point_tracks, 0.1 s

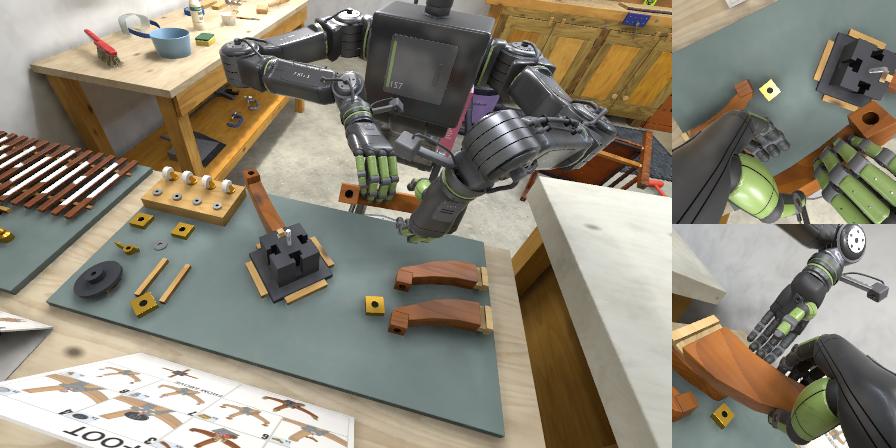R 82 -60 617, 2 96 27, 34 25 -91, 33, tips 11 22 124, 24 71 125, 4 70 125, -13 70 122, -26 69 110. L 131 -35 574, -13 -22 97, 20 -96 -19, 49, tips 15 -14 124, 21 -79 125, 4 -79 125, -12 -80 122, -27 -82 109. Base. Camera 1385, 7 -69 -72
0: (377.8, 128.7, 0.584)
1: (370.7, 190.4, 0.641)
2: (383.1, 194.9, 0.593)
3: (0.011, 0.022, 0.124)
4: (0.024, 0.071, 0.125)
5: (0.004, 0.070, 0.125)
6: (-0.013, 0.070, 0.122)
7: (-0.026, 0.069, 0.110)
10: (435.4, 217.1, 0.458)
11: (411.5, 185.3, 0.567)
12: (402.3, 222.3, 0.580)
13: (0.015, -0.014, 0.124)
14: (0.021, -0.079, 0.125)
15: (0.004, -0.079, 0.125)
16: (-0.012, -0.080, 0.122)
17: (-0.027, -0.082, 0.109)
base: (0.000, 0.000, 0.000)

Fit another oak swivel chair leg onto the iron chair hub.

0: (377.7, 128.5, 0.584)
1: (372.4, 190.8, 0.634)
2: (381.3, 193.9, 0.599)
3: (0.021, 0.078, 0.092)
4: (0.021, 0.044, 0.115)
5: (0.005, 0.052, 0.118)
6: (-0.012, 0.060, 0.120)
7: (-0.030, 0.068, 0.110)
10: (435.4, 217.0, 0.458)
11: (411.5, 185.1, 0.567)
12: (402.3, 222.4, 0.580)
16: (-0.012, -0.080, 0.121)
